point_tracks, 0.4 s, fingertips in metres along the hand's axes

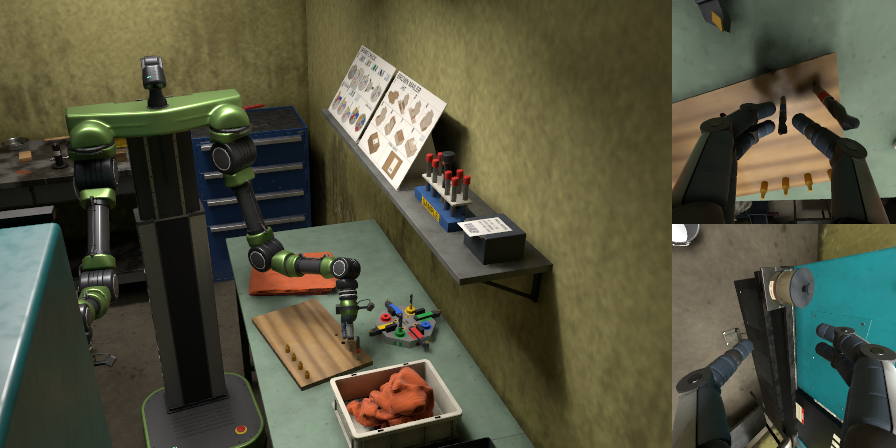R -618 466 1597, 19 95 -24, 19 -28 -94, 70, tips 0 -44 146, 12 43 147, -12 43 147. L 42 376 2136, 1 89 46, 11 45 -88, 18, tips 0 18 145, 12 -17 146, -12 -17 147. Base. Camera 1386, -1 -89 -46
0: (80.6, 362.8, 1.627)
1: (88.0, 411.6, 1.640)
2: (81.8, 411.4, 1.555)
3 thumb: (0.000, -0.044, 0.146)
4 index: (0.012, 0.043, 0.147)
5 middle: (-0.012, 0.043, 0.147)
10: (347.7, 306.7, 2.081)
11: (348.4, 340.3, 2.119)
12: (347.0, 333.4, 2.153)
13 thumb: (0.000, 0.018, 0.145)
14 index: (0.012, -0.017, 0.146)
15 middle: (-0.012, -0.017, 0.147)
base: (0.000, 0.000, 0.000)

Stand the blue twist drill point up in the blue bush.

0: (80.6, 362.7, 1.627)
1: (88.0, 411.6, 1.640)
2: (81.7, 411.4, 1.555)
3 thumb: (0.000, -0.045, 0.146)
4 index: (0.012, 0.044, 0.147)
5 middle: (-0.012, 0.044, 0.147)
10: (347.7, 306.9, 2.082)
11: (348.2, 339.6, 2.124)
12: (347.1, 334.4, 2.149)
13 thumb: (0.000, 0.013, 0.145)
14 index: (0.012, -0.012, 0.146)
15 middle: (-0.012, -0.012, 0.147)
